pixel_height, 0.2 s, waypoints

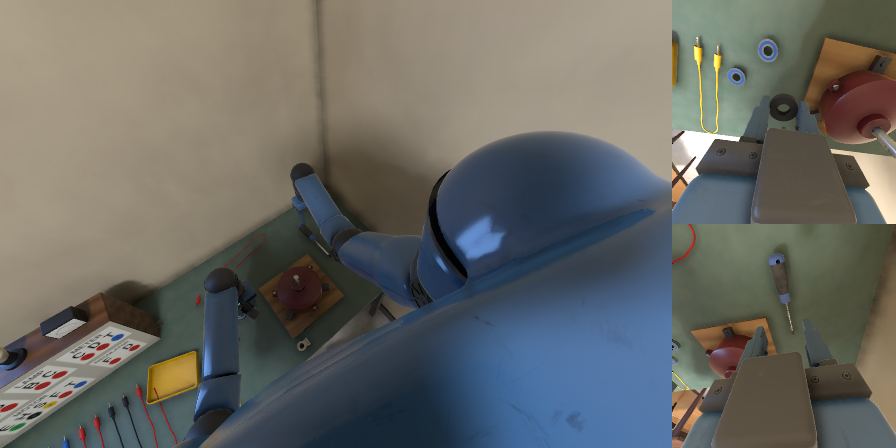R -107 798 582, 0 100 0, 77 0 64, 52. L -295 843 243, 0 100 0, 76 0 64, 39. Base. Camera 979, 0 83 56, 100 0 0

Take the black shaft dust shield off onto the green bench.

R308216173 L247307128500500500495 B500500500
